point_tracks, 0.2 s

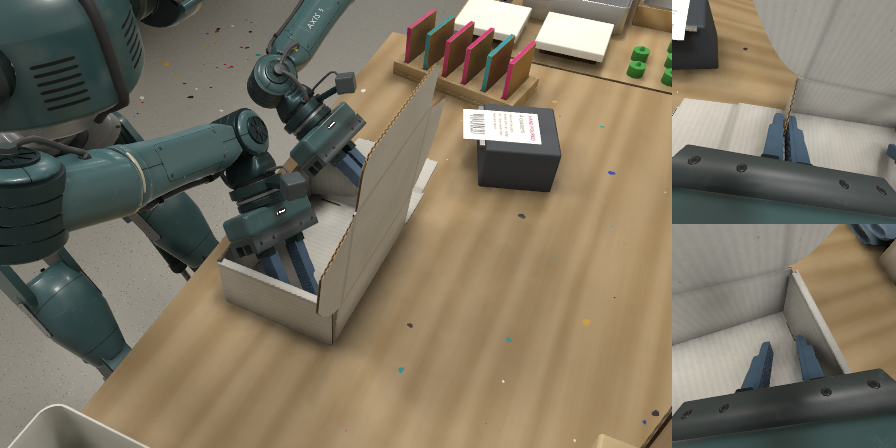R -46 88 797, 36 93 11, -62 33 -72, 31. L 57 -53 906, 70 70 10, -52 60 -61, 5. Base. Camera 660, 0 -70 -71
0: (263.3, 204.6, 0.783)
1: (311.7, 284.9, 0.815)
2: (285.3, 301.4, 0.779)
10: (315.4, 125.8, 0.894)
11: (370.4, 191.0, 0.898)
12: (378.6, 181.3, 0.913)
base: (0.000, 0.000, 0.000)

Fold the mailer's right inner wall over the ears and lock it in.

0: (262.6, 212.4, 0.779)
1: (310.1, 294.0, 0.811)
2: (280.0, 311.3, 0.771)
10: (318.1, 131.9, 0.904)
11: (375.1, 193.4, 0.913)
12: (381.1, 185.1, 0.926)
base: (0.000, 0.000, -0.001)
